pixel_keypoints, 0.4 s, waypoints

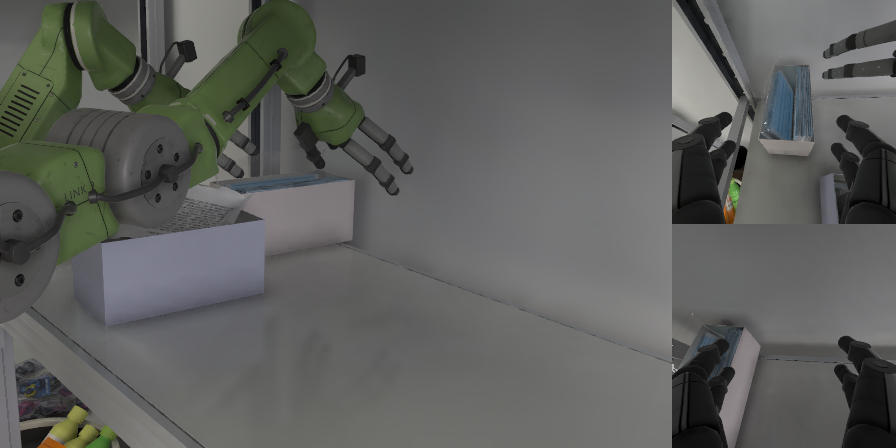R 35 -85 1051, 42 52 75, 73 30 -61, 122, tips 18 -69 146, 18 69 146, -18 69 146, -18 -69 146. L -172 -109 1057, 53 45 72, 66 31 -68, 116, tips 18 66 146, 18 -66 146, -18 -66 146, -18 66 146. Camera 335, 4 -97 -26

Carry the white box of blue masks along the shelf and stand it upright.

R445312556440365549511405571t500501500i500500500m500500500r500500500 L322319515409403507362376509t500500500i500500500m500500500r500500500
